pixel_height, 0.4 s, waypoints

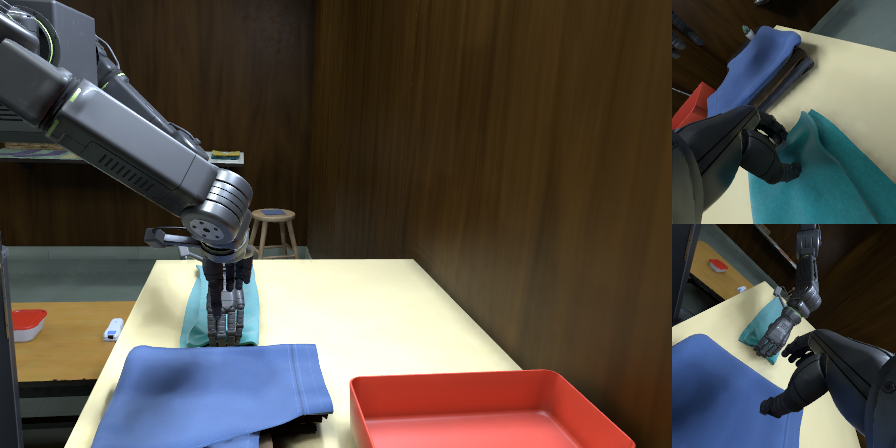R -154 299 783, -1 99 14, -7 -14 99, 64, tips 12 1 105, 18 78 105, 3 78 105, -11 78 102, -23 77 91. L -193 440 952, -1 100 8, -16 -8 98, 35, tips 13 -17 104, 18 -63 105, 3 -67 105, -11 -66 102, -23 -67 92. Base. Camera 454, 1 23 97, 100 -4 0

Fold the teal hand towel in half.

R219296155500500500501t500500500i500500500m500500500l499502499 L216336012502500500465t502475493i500516497m500514498r500510500l500509500
